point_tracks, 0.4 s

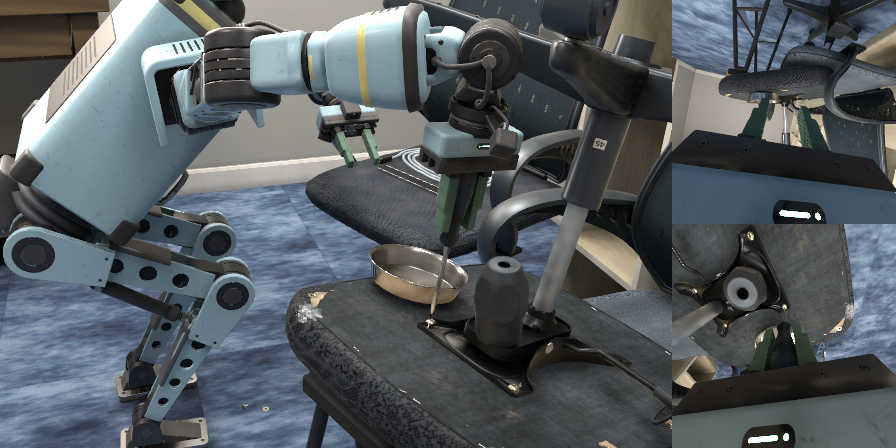R 149 -6 932, -12 89 44, -91 8 -40, 26. L 50 -124 1424, 29 81 -51, 94 -14 31, 40. Camera 1227, 1 -90 -44
0: (474.0, 127.0, 0.880)
1: (470.1, 217.2, 0.941)
2: (439.0, 219.8, 0.923)
10: (342.7, 111.2, 1.485)
11: (375.8, 156.0, 1.433)
12: (346.2, 159.5, 1.415)

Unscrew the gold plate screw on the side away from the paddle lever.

0: (472.2, 125.5, 0.880)
1: (458.4, 219.2, 0.929)
2: (443.5, 214.1, 0.937)
10: (342.7, 111.1, 1.485)
11: (375.8, 155.8, 1.434)
12: (346.2, 159.4, 1.415)
